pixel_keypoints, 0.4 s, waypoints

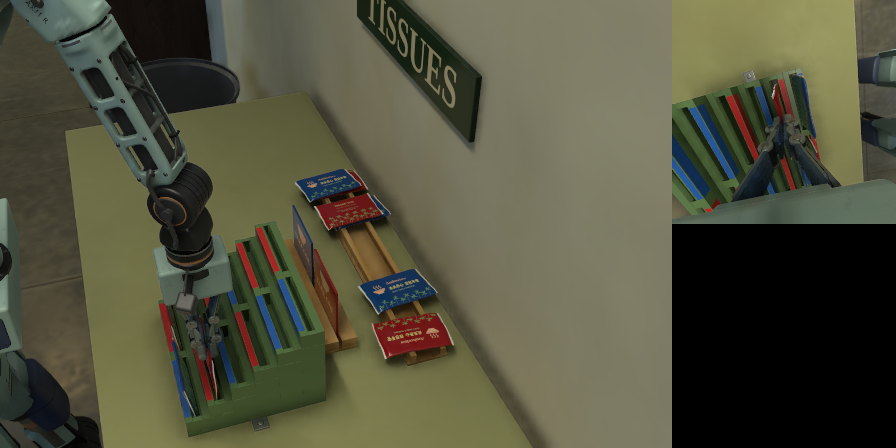R -194 181 1183, 1 77 63, -95 21 -24, 2. Base. Camera 971, -1 -79 -61

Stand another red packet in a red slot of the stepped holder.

R357605499379685501362690502 B500500500
